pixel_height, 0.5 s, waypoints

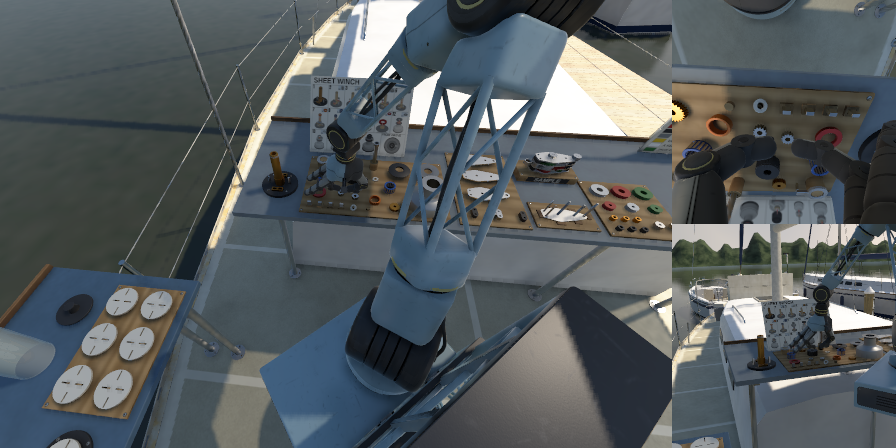R 26 688 680, -1 98 20, -100 -3 9, 17, tips 0 -21 158, 30 123 159, 0 19 160, -30 123 159. Base. Camera 770, 0 79 61, 100 0 0

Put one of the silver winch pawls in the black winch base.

R340200036503499500501t500500500i500503497m500501500r500503497 B500500500
